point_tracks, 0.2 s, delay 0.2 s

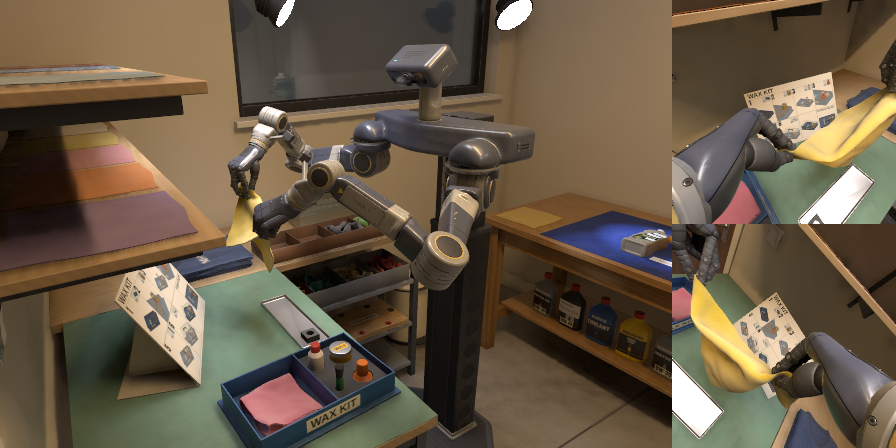R -259 -86 1365, -4 96 28, -67 18 -71, 0, tips 14 39 125, 26 48 125, 4 50 126, -10 43 56, -22 42 51. L -165 22 1163, -15 65 75, 97 -4 23, 0, tips 13 -39 126, 25 -47 125, 7 -50 125, -10 -43 56, -22 -42 51. Base. Camera 1576, -3 -94 -35
0: (244.7, 151.7, 1.331)
1: (248.1, 192.7, 1.373)
2: (242.5, 193.7, 1.358)
3: (0.014, 0.039, 0.125)
4: (0.026, 0.048, 0.125)
5: (0.004, 0.050, 0.126)
6: (-0.010, 0.043, 0.056)
7: (-0.022, 0.042, 0.051)
10: (270.3, 198.4, 1.073)
11: (272.0, 231.7, 1.165)
12: (263.9, 232.0, 1.161)
13: (0.013, -0.039, 0.126)
14: (0.025, -0.047, 0.125)
15: (0.007, -0.050, 0.125)
16: (-0.010, -0.043, 0.056)
17: (-0.022, -0.042, 0.051)
base: (0.000, 0.000, 0.000)

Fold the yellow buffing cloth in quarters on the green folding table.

0: (244.5, 157.4, 1.341)
1: (247.8, 198.0, 1.382)
2: (241.9, 198.9, 1.369)
3: (0.018, 0.064, 0.114)
4: (0.020, 0.036, 0.120)
5: (0.005, 0.038, 0.119)
7: (-0.021, 0.041, 0.051)
10: (261.6, 184.8, 1.084)
11: (267.4, 226.5, 1.156)
12: (259.2, 226.7, 1.154)
13: (0.017, -0.065, 0.115)
14: (0.020, -0.038, 0.121)
15: (0.005, -0.040, 0.120)
16: (-0.010, -0.043, 0.055)
17: (-0.021, -0.041, 0.051)
